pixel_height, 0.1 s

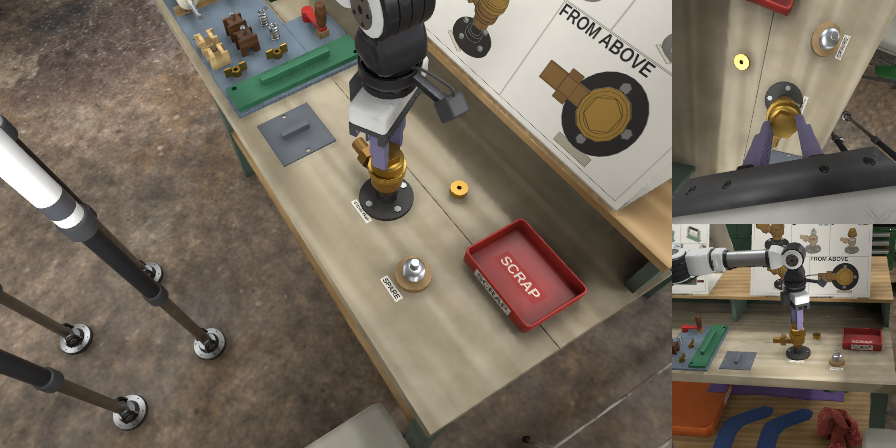R 33 505 409, 0 100 0, -51 0 -86, 32. Camera 623, -6 86 51, 100 7 0

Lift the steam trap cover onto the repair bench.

R386148118500479500486
